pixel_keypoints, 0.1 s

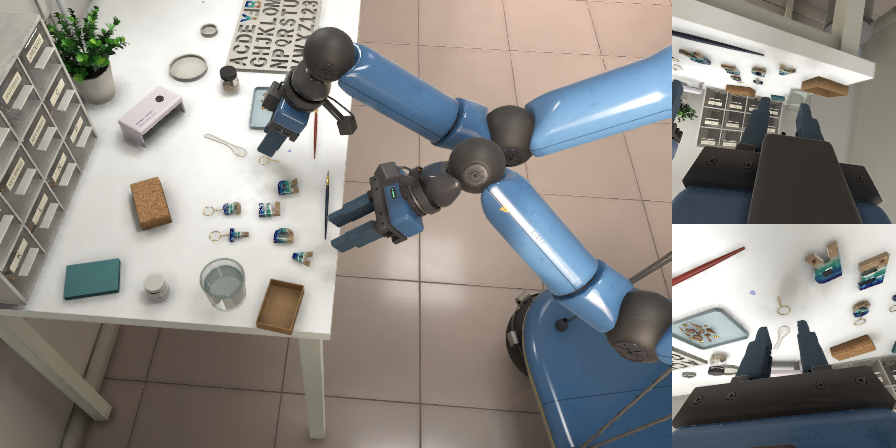R -113 -147 1002, -46 43 77, -18 81 -56, 34. L 8 11 872, -81 40 43, 10 82 -57, 36. Camera 798, 1 -57 -82

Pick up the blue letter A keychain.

R463312503438357503430389503 L572460499506533500502488500
